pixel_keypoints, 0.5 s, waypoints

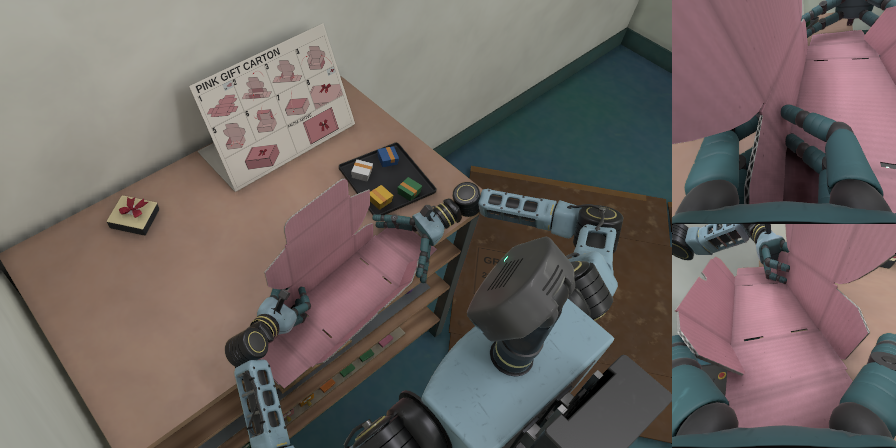R 141 66 1510, -82 57 -2, -51 -71 49, 112, tips 19 -95 113, 19 94 113, -19 92 115, -19 -98 110. L -90 164 1437, 42 -39 82, 83 52 -17, 0, tips 19 4 126, 19 -12 128, -19 -7 127, -19 8 127. Base. Camera 2072, 2 -61 -79

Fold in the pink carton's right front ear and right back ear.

R590492506572568502537515498i500500500m500502498r500503503 L434644506464610505458602505t500502502i500508497m500503499r500493497 B500500499
